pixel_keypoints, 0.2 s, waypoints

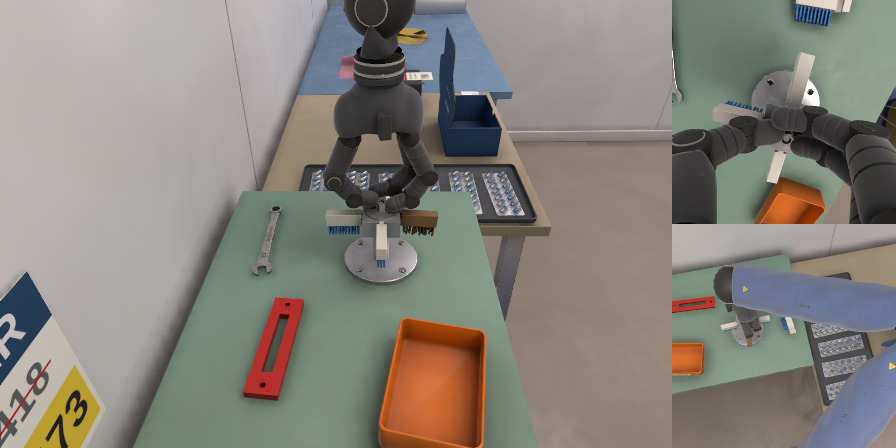R 59 -28 676, 5 81 59, 99 -10 6, 0, tips 0 -11 159, 15 -2 156, -15 17 161. Base. Camera 1360, -5 -80 -59

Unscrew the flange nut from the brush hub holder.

R541353498535474494546467504t500524481i500490492m500474484 B500500500
